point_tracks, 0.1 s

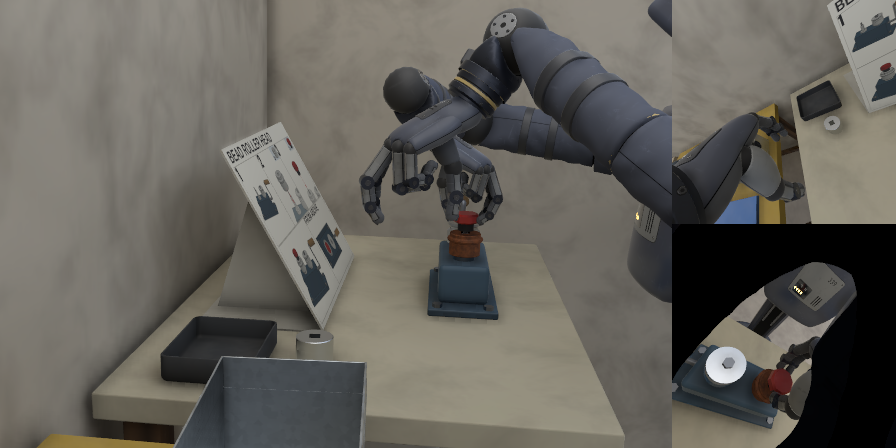R 211 -16 1270, -3 98 21, 97 8 -24, 34, tips 15 22 124, 24 71 125, 6 71 125, -10 43 56, -22 42 51. L 92 -16 922, -2 97 23, 99 -1 13, 75, tips 15 -2 124, 24 -91 126, 6 -92 125, -10 -40 66, -22 -39 60. Camera 1215, 2 -97 -22
0: (469.9, 139.0, 1.244)
1: (448.6, 211.9, 1.276)
2: (482.0, 214.4, 1.263)
3: (0.015, 0.022, 0.124)
4: (0.024, 0.071, 0.125)
5: (0.006, 0.071, 0.125)
6: (-0.010, 0.043, 0.056)
7: (-0.022, 0.042, 0.051)
10: (417.9, 106.2, 0.894)
11: (452.7, 208.9, 0.928)
12: (373.9, 209.6, 0.916)
13: (0.015, -0.002, 0.124)
14: (0.024, -0.091, 0.126)
15: (0.006, -0.092, 0.125)
16: (-0.010, -0.040, 0.066)
17: (-0.022, -0.039, 0.060)

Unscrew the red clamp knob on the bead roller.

0: (469.6, 139.9, 1.243)
1: (453.7, 214.2, 1.265)
2: (475.9, 213.7, 1.274)
3: (0.016, 0.054, 0.113)
4: (0.022, 0.054, 0.120)
5: (0.005, 0.056, 0.120)
6: (-0.010, 0.043, 0.055)
7: (-0.021, 0.042, 0.051)
10: (418.1, 106.6, 0.894)
11: (453.0, 209.2, 0.928)
12: (374.0, 210.0, 0.915)
14: (0.024, -0.092, 0.125)
15: (0.006, -0.091, 0.125)
16: (-0.010, -0.040, 0.067)
17: (-0.021, -0.039, 0.060)
